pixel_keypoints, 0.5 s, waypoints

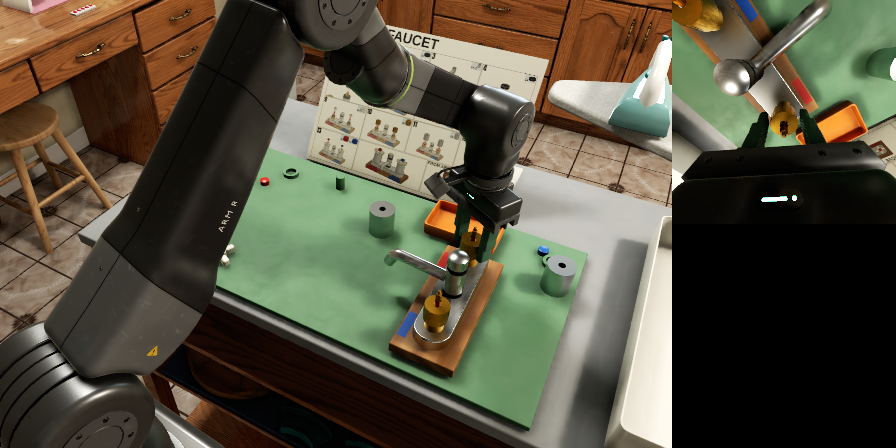R 215 31 905, 0 75 66, -50 -57 65, 44. Base. Camera 715, 0 -75 -66

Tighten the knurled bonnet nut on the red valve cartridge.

R648438500644540507625515493 B500500500
